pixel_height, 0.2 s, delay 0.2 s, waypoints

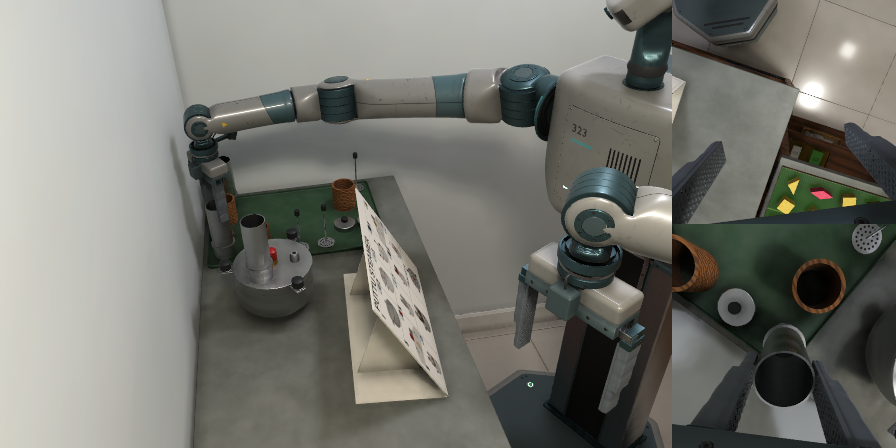R -360 895 1343, 0 100 0, 61 0 -79, 56. L 269 651 566, 0 100 0, 57 0 -82, 128. Base. Camera 1050, -3 58 82, 100 5 0

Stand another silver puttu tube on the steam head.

R223187246500453500490 L563367398500500500500 B500500500
